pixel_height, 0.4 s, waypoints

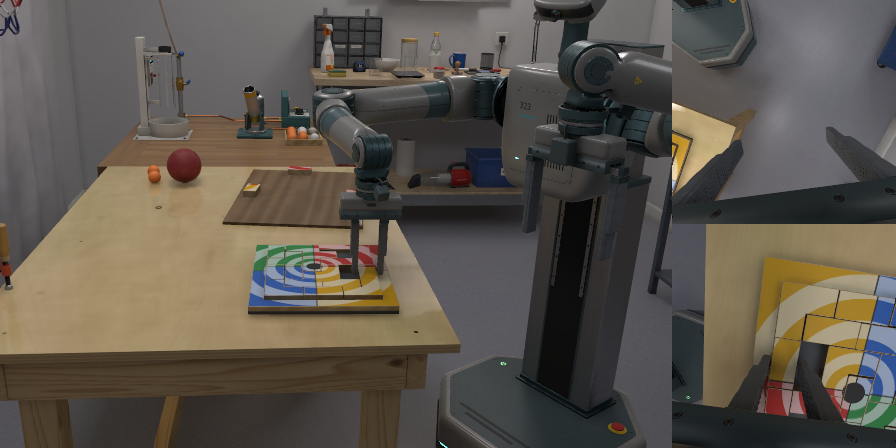R 83 581 1389, 0 100 0, -100 0 -6, 44. L 364 362 1005, 0 100 0, 58 0 -81, 128. Base. Camera 620, 1 33 94, 100 -2 0

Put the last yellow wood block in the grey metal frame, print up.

R361241090500500500509 L564236258
